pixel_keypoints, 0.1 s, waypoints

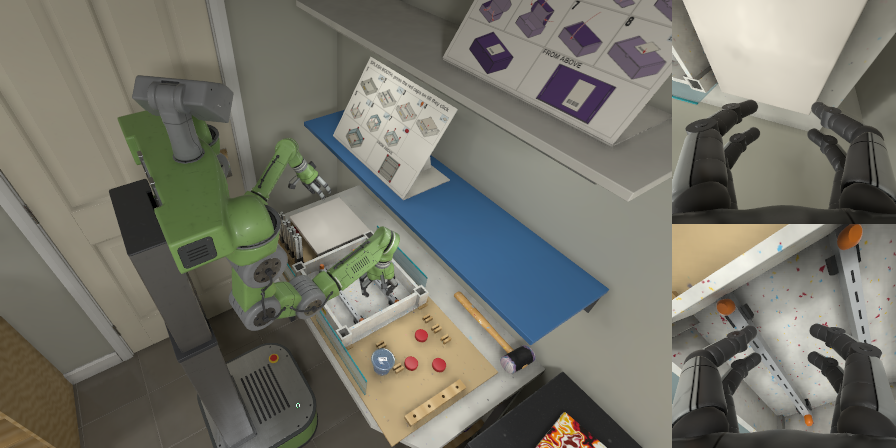R 145 232 1425, -3 71 70, -99 5 -9, 58, tips 18 -37 146, 18 37 147, -18 37 146, -18 -37 146. L -65 -136 1658, 47 56 68, -58 -39 72, 59, tips 18 38 147, 18 -37 147, -18 -37 147, -18 38 147. Base. Camera 1240, 0 -71 -70

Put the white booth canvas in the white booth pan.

R524558521530595511508580529t500499500i500501500m500501500r500499500 L469427526471457517485459533t500500500i500499500m500500500r500500500 B500500500
